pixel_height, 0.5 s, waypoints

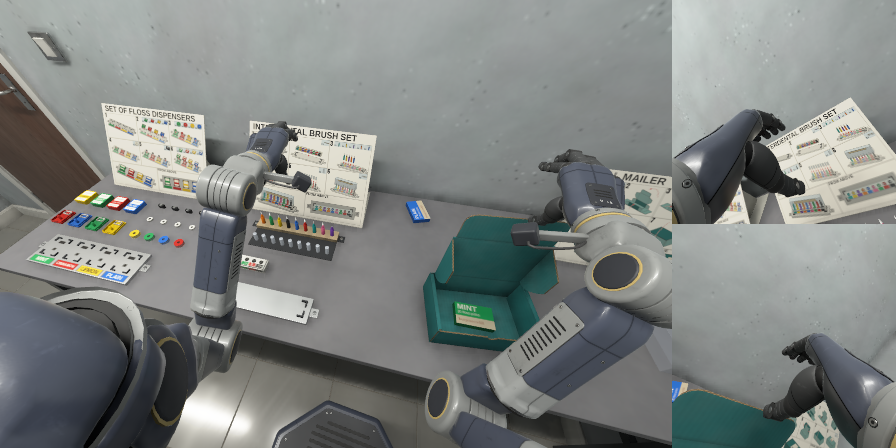R 371 303 349, 22 71 67, 21 -71 68, 85, tips 15 -3 124, 21 96 127, 4 97 125, -12 98 121, -28 98 106. L -107 337 506, 14 77 62, -9 64 -76, 86, tips 15 3 124, 21 -97 125, 4 -98 125, -13 -98 121, -27 -94 107. Base. Camera 661, 0 74 67, 100 0 0

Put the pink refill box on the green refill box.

R541192358500500500501t500500500i500504499m500500501r500500500l499500500 L248178214461444488500t500500500i500500500m500500500r500500500l499497498 B500500500
